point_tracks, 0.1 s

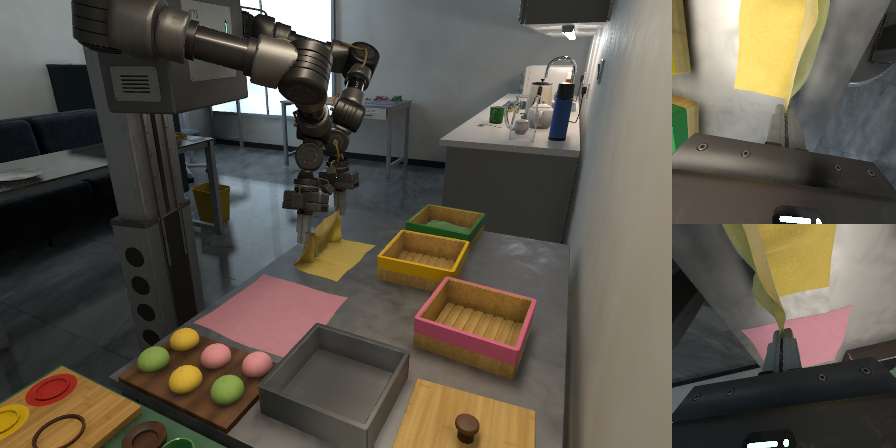R -85 38 1100, -8 100 4, 89 9 -44, 2. L 13 -40 1287, 5 95 30, -90 -9 43, 2. Base. Camera 548, -1 -93 -38
0: (305.5, 191.1, 1.095)
1: (298.2, 237.3, 1.105)
2: (305.5, 238.2, 1.095)
10: (337.4, 170.2, 1.251)
11: (336.2, 209.5, 1.292)
12: (342.8, 210.0, 1.283)
base: (0.000, 0.000, 0.000)

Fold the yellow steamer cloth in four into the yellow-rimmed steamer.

0: (311.6, 195.0, 1.093)
1: (303.4, 241.1, 1.104)
2: (310.3, 242.2, 1.095)
10: (343.2, 173.7, 1.249)
11: (341.0, 212.8, 1.291)
12: (347.2, 213.5, 1.282)
